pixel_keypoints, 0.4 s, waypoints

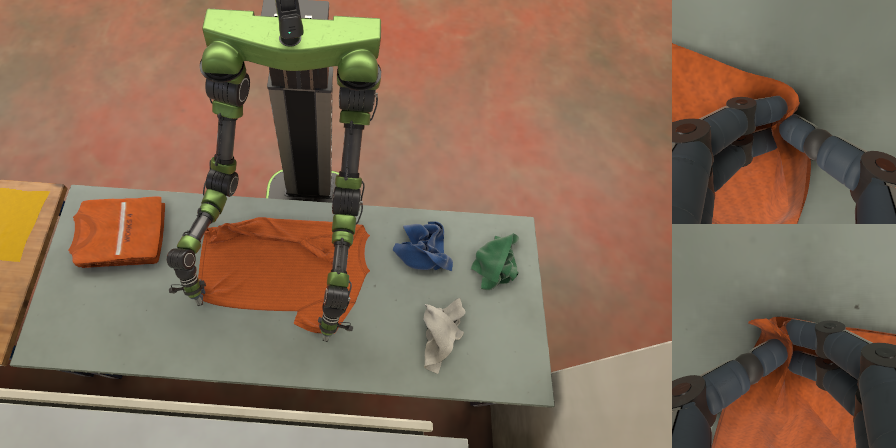R -527 277 1819, -2 41 91, -28 -88 39, 0, tips 0 -6 141, 12 9 144, -12 9 144. L -24 401 1773, -1 41 91, -32 87 -39, 0, tips 0 6 141, 12 -7 144, -12 -8 144. Base. Camera 2599, 2 -40 -91

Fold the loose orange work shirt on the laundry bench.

R357588497365605498364598498t500515493i500486494m500485493 L493632485492647486493639486t500485492i500512495m500515494
